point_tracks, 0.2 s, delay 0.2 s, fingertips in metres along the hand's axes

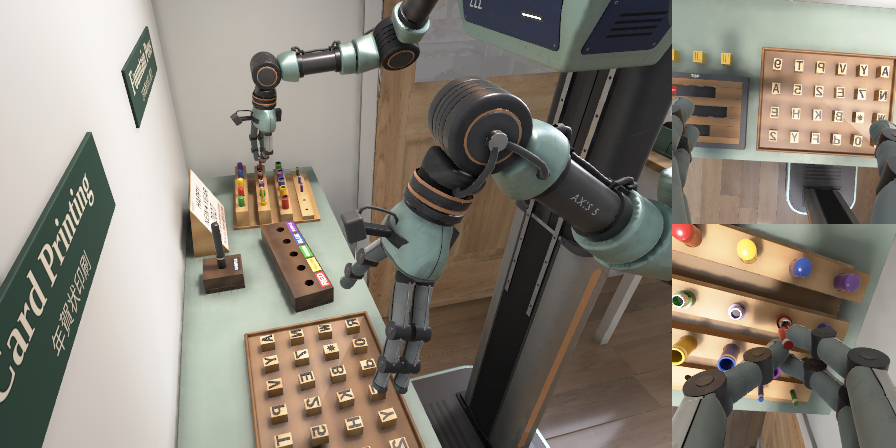R -198 -182 1173, -14 76 63, -49 -61 63, 0, tips 0 -5 145, 12 10 148, -12 3 145. L 36 107 477, -36 82 44, -26 -54 80, 126, tips 0 75 145, 12 -74 147, -12 -74 147. Base. Camera 625, 0 -83 -56
0: (262.8, 114.4, 1.098)
1: (262.7, 157.3, 1.167)
2: (259.9, 153.5, 1.180)
3 thumb: (0.000, -0.005, 0.145)
4 index: (0.012, 0.010, 0.148)
5 middle: (-0.012, 0.003, 0.145)
10: (416.4, 231.9, 0.424)
11: (348.6, 278.1, 0.535)
12: (392.6, 376.2, 0.418)
13 thumb: (0.000, 0.075, 0.145)
14 index: (0.012, -0.074, 0.147)
15 middle: (-0.012, -0.074, 0.147)
base: (0.000, 0.000, 0.000)

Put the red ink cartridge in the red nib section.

0: (261.5, 115.3, 1.103)
1: (261.3, 157.8, 1.173)
2: (258.5, 154.0, 1.185)
3 thumb: (0.000, 0.004, 0.140)
4 index: (0.012, -0.003, 0.142)
5 middle: (-0.012, 0.000, 0.143)
10: (416.8, 232.0, 0.423)
11: (348.8, 278.1, 0.535)
12: (392.9, 376.3, 0.418)
